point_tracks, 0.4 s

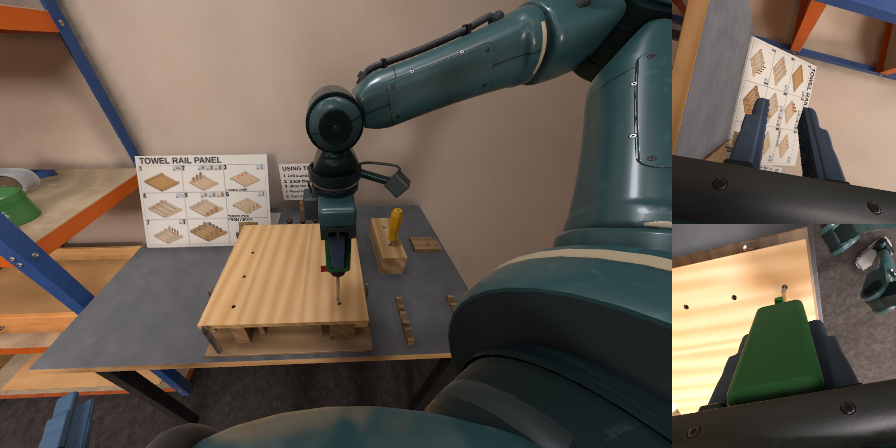R 1 44 388, 2 78 62, 7 62 -78, 42. L -394 278 343, -51 -52 69, -2 -79 -61, 26. Base. Head -32 38. Camera 541, 0 -79 -62
0: (334.2, 186.6, 0.313)
1: (334.4, 236.5, 0.412)
2: (336.8, 262.2, 0.364)
10: (45.7, 518.6, 0.260)
11: (63.1, 401.9, 0.329)
12: (85.0, 411.0, 0.357)
base: (0.000, 0.000, 0.000)
head: (-0.559, 0.665)

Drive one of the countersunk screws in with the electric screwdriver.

0: (334.8, 191.7, 0.320)
1: (335.2, 242.1, 0.414)
2: (337.1, 263.4, 0.373)
10: (46.5, 517.5, 0.261)
11: (63.8, 401.3, 0.330)
12: (85.6, 410.5, 0.358)
